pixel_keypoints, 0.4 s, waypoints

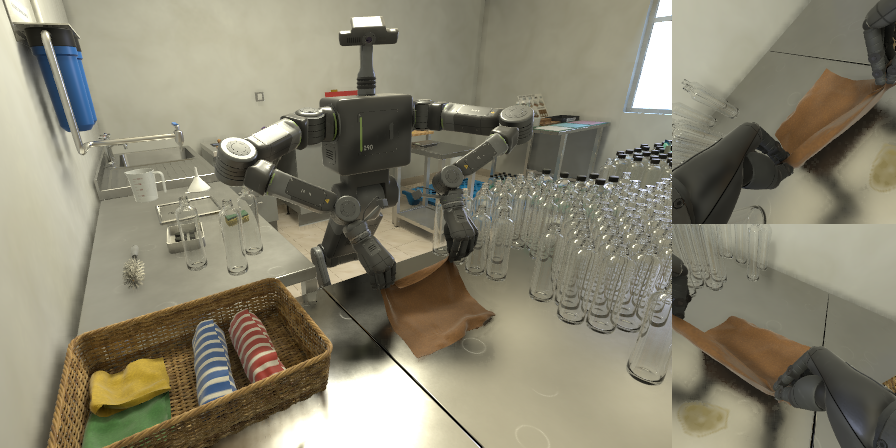R 140 152 959, 27 78 57, 49 40 -78, 0, tips 15 44 125, 22 52 126, 2 48 126, -12 47 121, -28 49 110. L 335 94 1027, 2 89 46, -23 -44 87, 0, tips 16 -45 124, 22 -53 126, 7 -49 127, -13 -47 121, -28 -49 110. Base. Camera 604, -4 -92 -38

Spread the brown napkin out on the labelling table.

R541533507546579511552586504t504534484i497478490m503491495r500500500l500500500 L618492506611544507615550507t503471485i497522490m497509494r500500500l500500500 B500500500
